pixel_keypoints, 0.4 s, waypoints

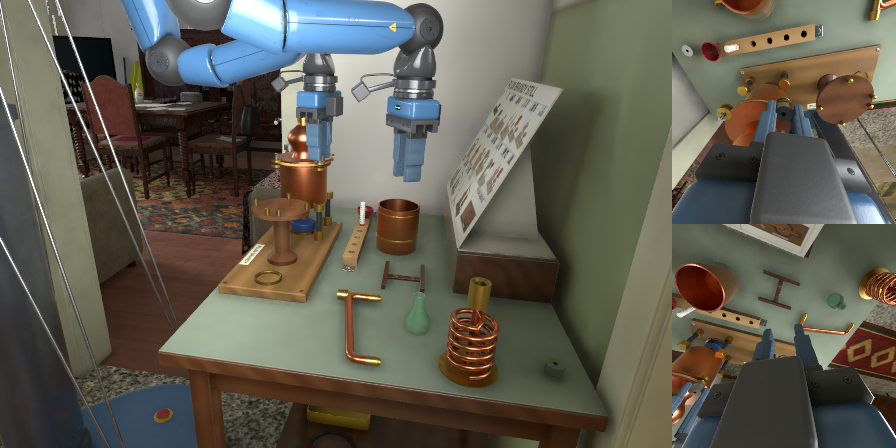R 122 -90 759, -2 94 35, 31 34 -89, 30. L -35 -147 911, -2 93 35, -51 29 -81, 24. Base. Camera 1176, 2 -94 -35

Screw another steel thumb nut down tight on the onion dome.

R575313500 L484303500478393518488393482 B500500500
